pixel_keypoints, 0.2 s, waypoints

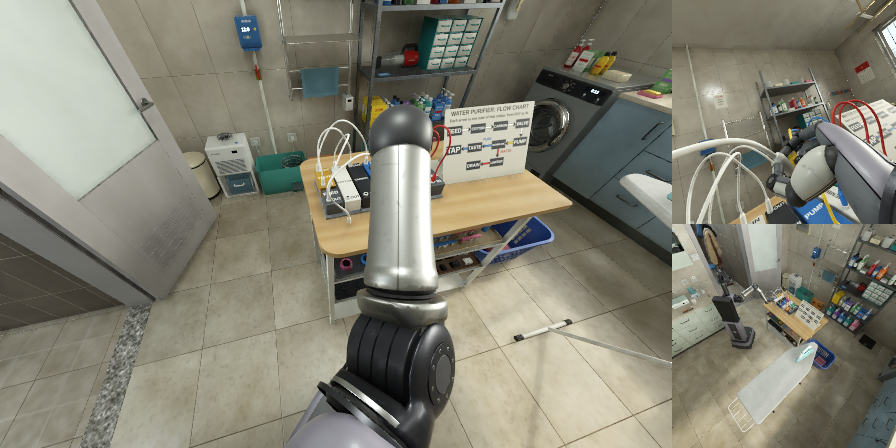R 118 -199 694, -66 -46 59, 63 -77 11, 3, tips 15 28 90, 16 48 92, 6 38 53, -8 36 47. Base. Head -55 48. Camera 1384, 0 -67 -74

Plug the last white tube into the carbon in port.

R564439579532423566535419568t504517492i503484489m500500500r500500500 B500500500 E500500
